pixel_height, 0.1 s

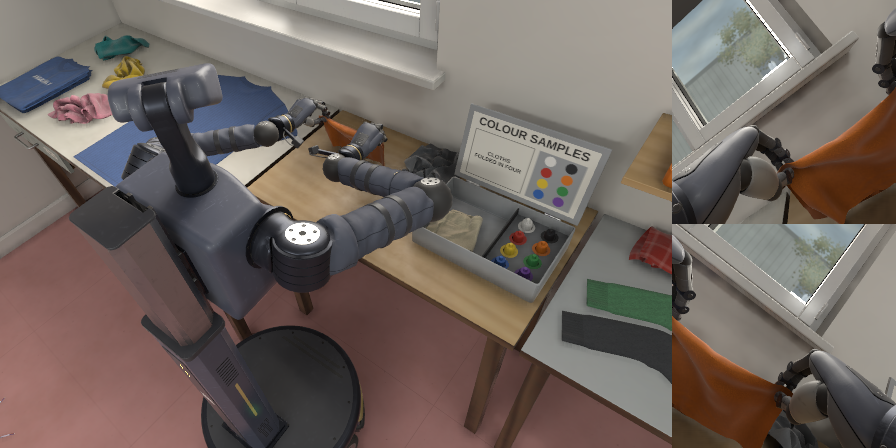R 19 887 1106, 41 71 58, 42 -71 57, 0, tips 16 44 122, 23 59 125, 6 56 124, -10 43 56, -22 42 51. L -138 888 1241, 50 71 50, -48 71 -52, 0, tips 17 -43 122, 23 -57 125, 6 -55 124, -10 -43 56, -22 -42 51. Base. Camera 1006, -8 75 66, 99 11 0

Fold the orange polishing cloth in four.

R375139119t501513495i498490496m499492496r500500500l500500500 L323117118t500486494i498509497m500507497r500500500l501501501 B500500500
